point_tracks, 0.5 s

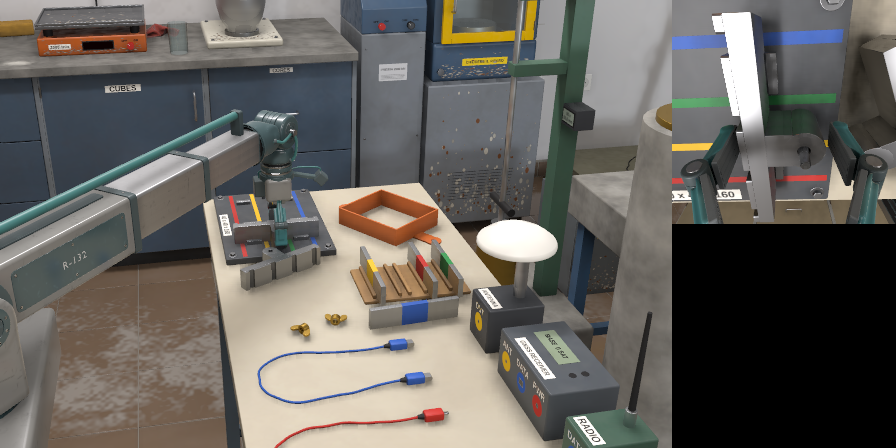R -122 18 1755, -1 90 43, 21 43 -88, 76. Base. Camera 804, 0 -90 -43
0: (275.5, 178.9, 1.703)
1: (273.6, 221.9, 1.797)
2: (280.4, 241.8, 1.712)
base: (0.000, 0.000, 0.000)

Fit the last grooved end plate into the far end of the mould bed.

0: (274.1, 156.9, 1.657)
1: (269.5, 202.6, 1.750)
2: (281.9, 221.4, 1.668)
